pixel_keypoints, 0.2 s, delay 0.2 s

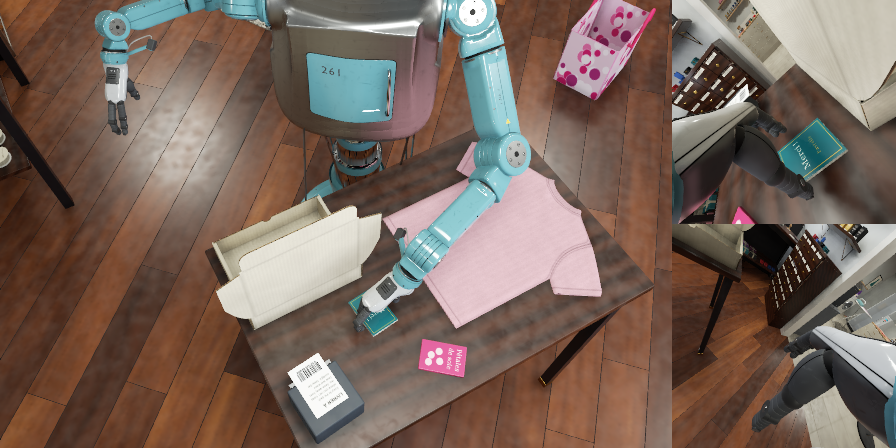R -535 -287 1604, 2 52 86, -15 85 -51, 96, tips 15 -12 123, 21 106 124, 4 106 125. L 93 196 1394, 2 52 86, 82 -50 27, 87, tips 15 5 125, 21 -95 127, 4 -99 125. Base. Camera 1334, -2 -52 -86

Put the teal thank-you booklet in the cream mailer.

L543596506554617503527644508t500474501i500508502m500509500 B500500500
